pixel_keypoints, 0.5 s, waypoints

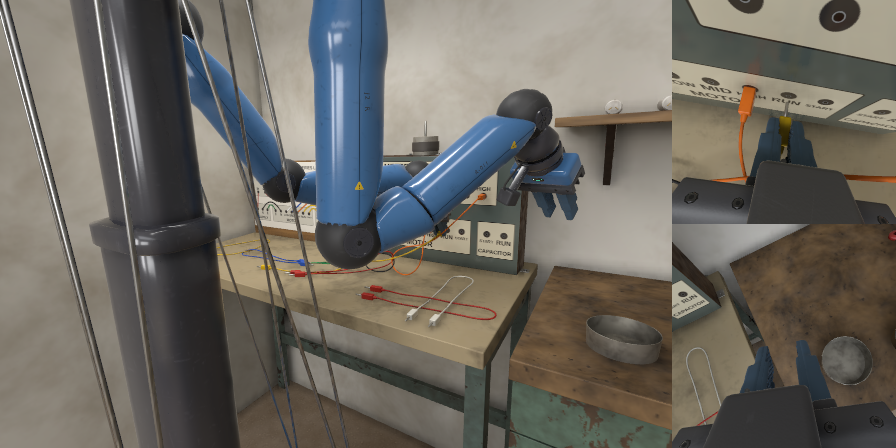R 410 -27 681, 57 61 54, 59 15 -79, 27. L 294 16 1044, 44 58 69, 80 9 -59, 12. Base. Camera 373, -5 -98 -22

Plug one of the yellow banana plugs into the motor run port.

R703409499708474500735479500 L596465520610505522603504515 B500500500
